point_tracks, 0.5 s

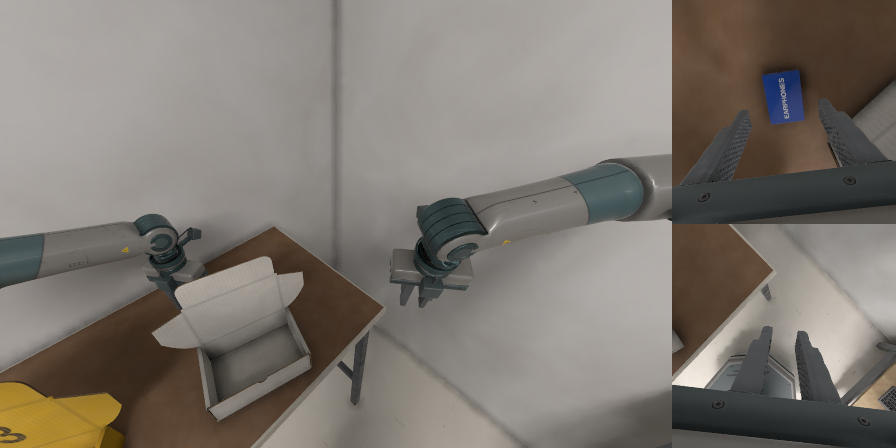R 166 164 566, 4 60 80, 99 8 -11, 28. L -381 225 708, 0 79 62, 98 12 -15, 81. Base. Camera 703, 0 -79 -61
0: (424.9, 273.8, 0.470)
1: (400.4, 297.4, 0.568)
2: (423.1, 299.9, 0.563)
10: (178.4, 276.7, 0.634)
11: (211.5, 309.0, 0.701)
12: (178.1, 302.8, 0.716)
base: (0.000, 0.000, 0.000)

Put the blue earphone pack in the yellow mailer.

0: (425.0, 273.6, 0.470)
1: (400.4, 297.2, 0.568)
2: (423.2, 299.7, 0.563)
10: (182.0, 283.0, 0.648)
11: (214.8, 314.3, 0.714)
12: (180.7, 307.8, 0.730)
